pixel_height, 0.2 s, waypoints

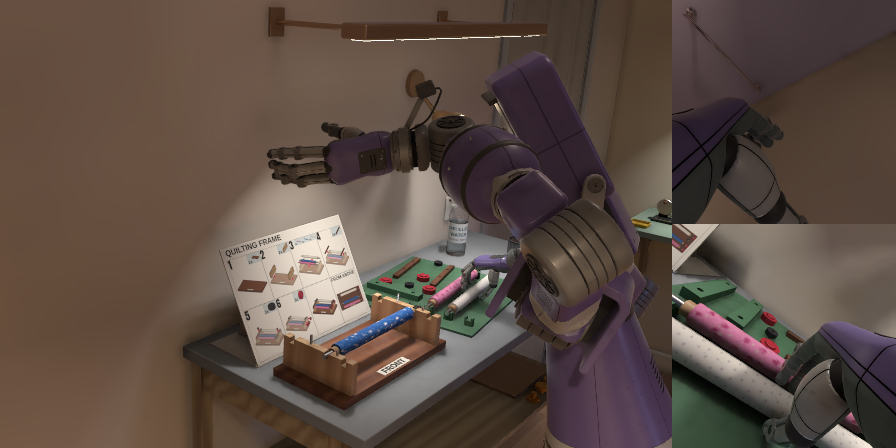R 416 768 1864, -28 94 18, -79 -34 51, 38, tips 15 20 125, 22 73 126, 4 73 126, -13 74 121. L -40 216 1073, -76 1 65, 62 -28 73, 96, tips 15 12 123, 21 -106 124, 4 -106 125, -13 -107 122. Base. Camera 805, 1 30 95, 100 -4 0

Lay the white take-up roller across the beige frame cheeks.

R473290035500500500499t500500500r500500500 L302141590 B500500500
